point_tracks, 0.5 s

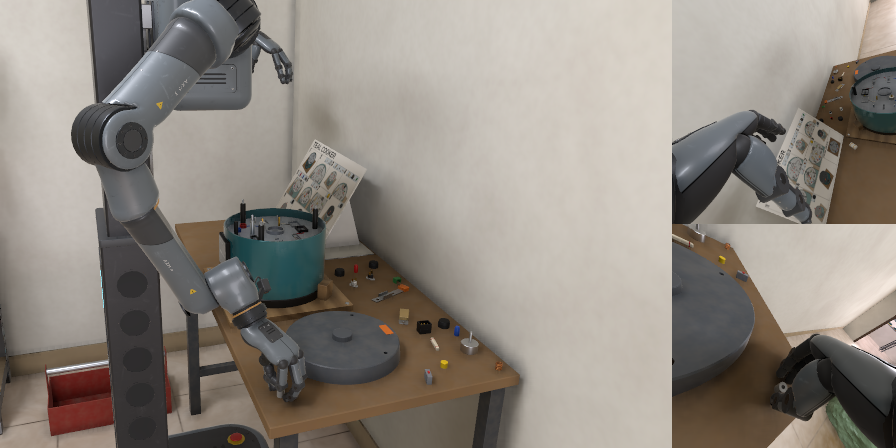R -101 303 1141, -3 94 33, 84 21 -51, 23, tips 17 27 123, 25 67 124, 6 67 124, -13 40 67. L -205 -431 1810, -4 94 32, -95 -14 28, 96, tips 17 13 122, 29 -106 123, 6 -107 125, -18 -107 121. Base. Camera 682, 5 -94 -33
0: (281.3, 329.0, 1.101)
1: (271.8, 382.4, 1.152)
2: (290.1, 390.3, 1.130)
3: (0.017, 0.027, 0.123)
4: (0.025, 0.067, 0.124)
5: (0.006, 0.067, 0.124)
6: (-0.013, 0.040, 0.067)
10: (265.7, 34.1, 1.771)
11: (247.5, 75.2, 1.826)
12: (283.6, 78.1, 1.793)
13: (0.017, 0.013, 0.122)
14: (0.029, -0.106, 0.123)
15: (0.006, -0.107, 0.125)
16: (-0.018, -0.107, 0.121)
base: (0.000, 0.000, 0.000)

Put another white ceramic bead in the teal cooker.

0: (281.3, 330.0, 1.102)
1: (273.6, 384.1, 1.150)
2: (288.2, 390.4, 1.133)
3: (0.017, 0.031, 0.123)
4: (0.025, 0.063, 0.124)
5: (0.006, 0.062, 0.124)
